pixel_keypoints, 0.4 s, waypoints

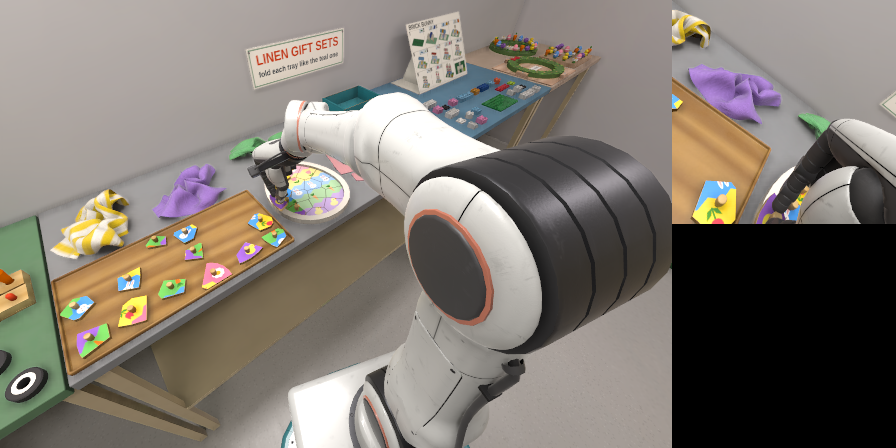R -159 -81 752, -4 63 77, -63 -61 47, 0, tips 21 51 176, 23 79 178, 9 64 89, -14 60 80, -31 60 72. Base. Camera 583, 0 -68 -74

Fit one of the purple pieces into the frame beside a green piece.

R451397506457455505451450499t501509498i501492497m500500500r500500500l501499500 B500500500
